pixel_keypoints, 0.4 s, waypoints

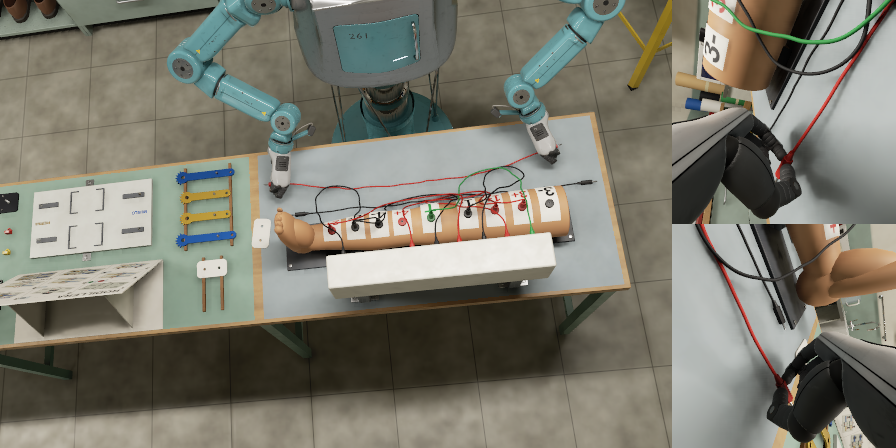R -171 -106 1961, -33 33 88, 7 94 -32, 2, tips 18 35 106, 18 58 107, 7 45 63. L 575 -199 1886, 55 15 82, -26 -91 34, 1, tips 18 -35 106, 18 -57 108, 7 -44 64. Base. Camera 1808, -13 -31 -94

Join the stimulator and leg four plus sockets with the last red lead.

R451381495439408494441415495t500505498i501495497m500500500 L690338494700359496702365497t500497499i500503499m500500502 B500500500
